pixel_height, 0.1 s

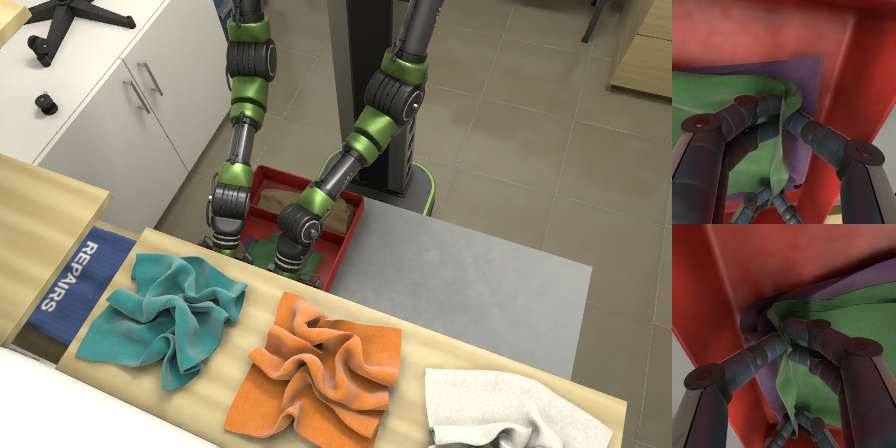R -322 1140 470, 4 98 -19, 39 16 91, 0, tips 0 -7 143, 12 7 145, -12 8 145. L -207 1139 423, -15 98 -11, -36 -16 -92, 0, tips 0 7 143, 12 -9 145, -12 -9 145. Base. Camera 1183, -7 88 48, 100 8 0

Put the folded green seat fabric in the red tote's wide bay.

R240282041t500505498i500497499m500495498 L285299042500500500501t500496498i500505498m500504498 B500500500
